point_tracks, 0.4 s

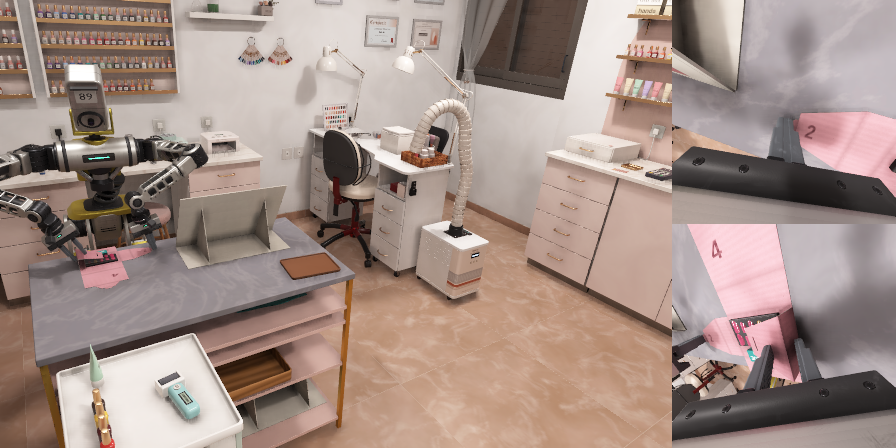R -949 112 1735, 34 74 59, -78 57 -27, 31. L -726 88 1876, 14 85 51, -84 38 -40, 0. Base. Camera 898, 6 -91 -41
0: (55.1, 229.7, 1.665)
1: (83.7, 249.4, 1.742)
2: (71.1, 257.5, 1.729)
10: (142.0, 219.3, 1.815)
11: (150.1, 246.0, 1.872)
12: (155.1, 244.0, 1.880)
base: (0.000, 0.000, 0.000)

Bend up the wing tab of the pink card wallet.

0: (55.8, 231.9, 1.669)
1: (83.6, 252.0, 1.746)
2: (71.0, 259.7, 1.732)
10: (140.9, 219.2, 1.811)
11: (148.7, 246.0, 1.868)
12: (153.8, 244.1, 1.876)
